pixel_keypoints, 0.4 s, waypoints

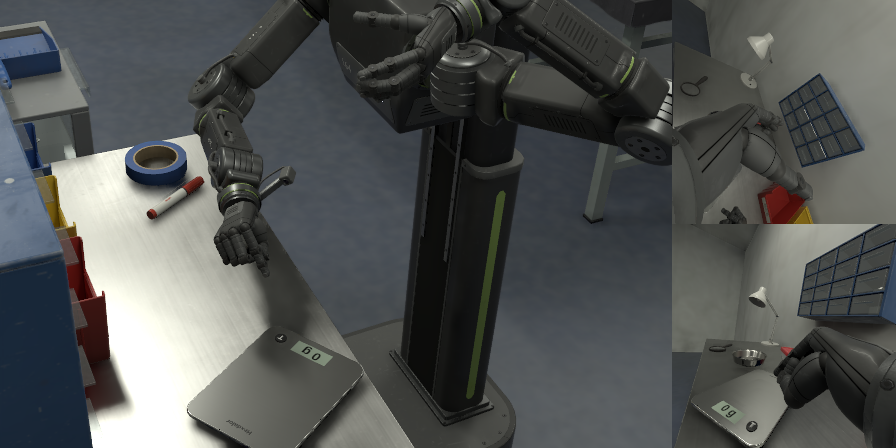R -105 68 1545, 40 90 -16, -32 -3 -95, 0, tips 18 37 68, 15 40 105, 5 36 63, -8 33 56, -18 32 50. L 33 -210 1267, -100 5 1, -4 -82 57, 81, tips 13 10 103, 18 -89 104, 3 -89 105, -11 -90 102, -24 -88 86. Camera 1104, 3 -80 -60

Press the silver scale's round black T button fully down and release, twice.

R411509498443622504440623504t500500500i500501500m500500500r500500500l500500500 L626226500524190500529282500
